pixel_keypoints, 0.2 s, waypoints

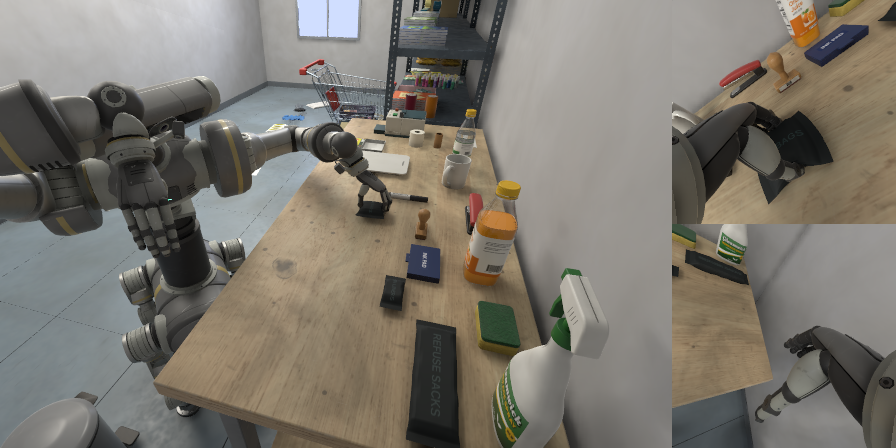R -275 11 540, 0 82 57, 50 50 -71, 81, tips 13 -10 103, 18 89 104, 3 90 105, -11 90 102, -24 88 86. L 105 -42 968, -5 90 43, -97 -15 21, 50, tips 13 -10 105, 17 -72 105, 3 -73 105, -10 -72 102, -23 -72 92. Camera 535, 1 -82 -57

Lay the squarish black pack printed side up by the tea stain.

L539413493530472489539474498t502470493i500517498m500510499r500505500l500503500
